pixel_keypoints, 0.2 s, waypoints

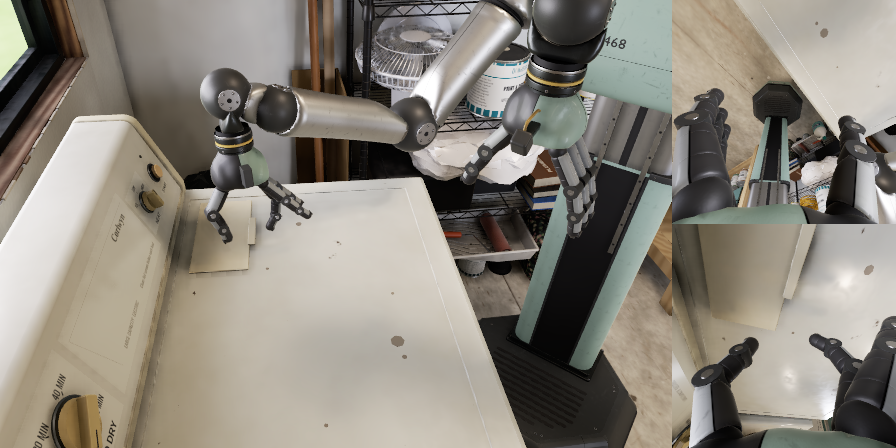R -150 6 930, 7 86 50, 91 -26 33, 59, tips 0 -40 145, 23 102 129, 0 37 147, -23 100 131. L 240 -39 689, 0 78 63, -79 -38 48, 126, tips 0 76 145, 23 -74 147, 0 -74 147, -23 -74 147. Camera 660, 0 -78 -63

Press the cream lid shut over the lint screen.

done
